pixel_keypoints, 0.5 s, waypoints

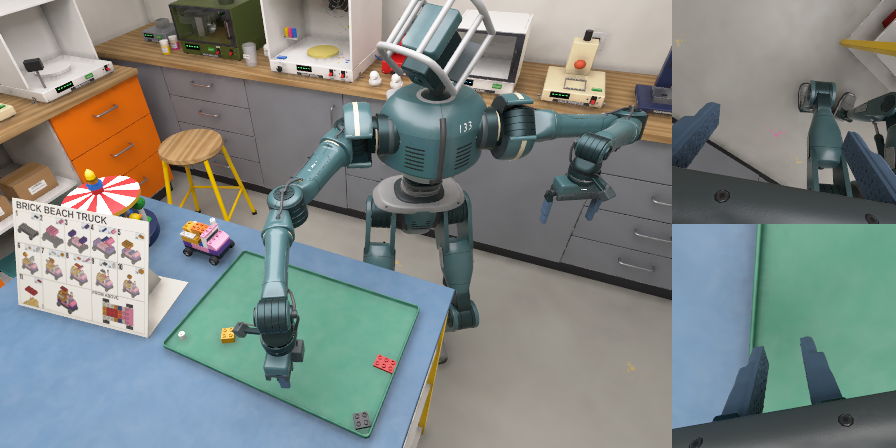R -107 326 925, 4 75 66, 8 -66 75, 30. L 611 -20 1134, 6 76 65, -100 6 1, 110. Base. Camera 906, -5 -75 -66

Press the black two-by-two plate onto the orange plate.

R443676500448739500452707500 L742432500 B503500624
